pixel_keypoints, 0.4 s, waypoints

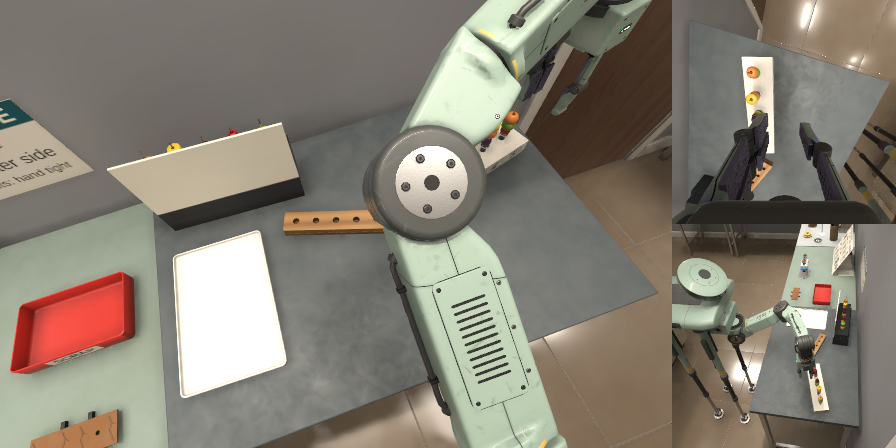R 326 -200 513, 10 47 88, 55 71 -44, 40. Base. Camera 1486, -10 -47 -88

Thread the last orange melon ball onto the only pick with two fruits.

done
